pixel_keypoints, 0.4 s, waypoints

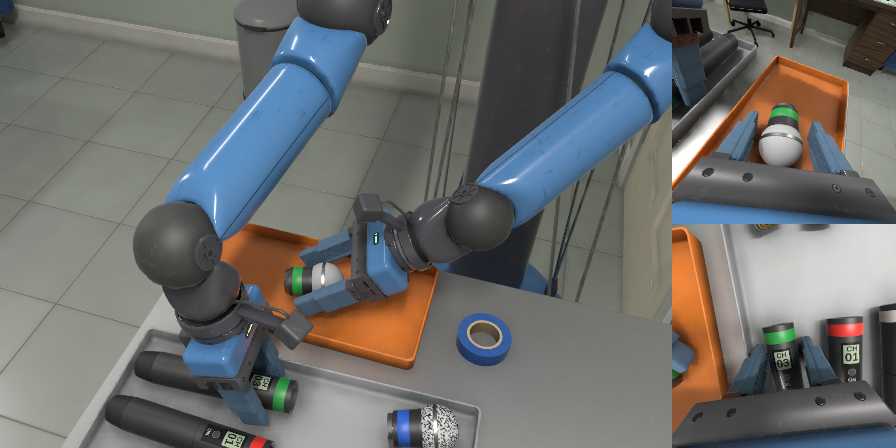R -80 181 705, 25 73 63, -24 68 -69, 47. L -31 70 807, -85 35 40, 5 -70 71, 66. Camera 645, 0 -71 -70

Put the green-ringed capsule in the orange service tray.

R354567423419648430396730426 L591465423501488435498568430
